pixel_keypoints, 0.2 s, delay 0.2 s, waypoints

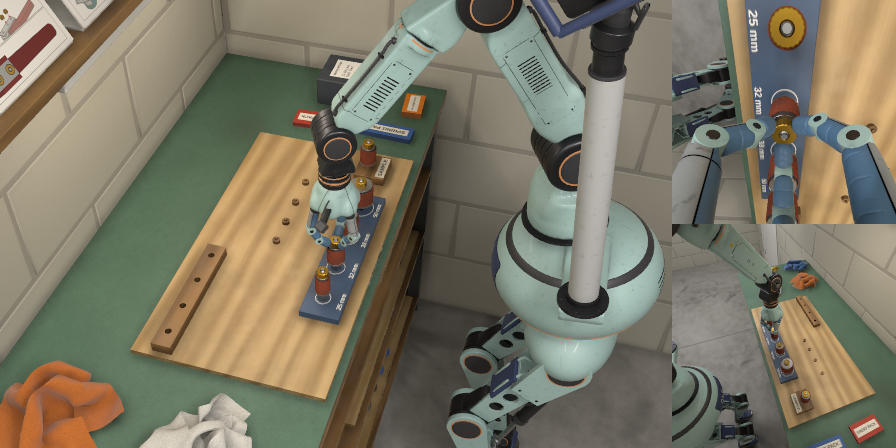R 0 28 1646, 1 72 69, -70 -49 52, 18, tips 0 -17 146, 15 9 146, -15 8 146. Base. Camera 1268, 0 -72 -69

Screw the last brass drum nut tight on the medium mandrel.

R498453499498528501499514499t500509495i488494494m512493493 B500500500
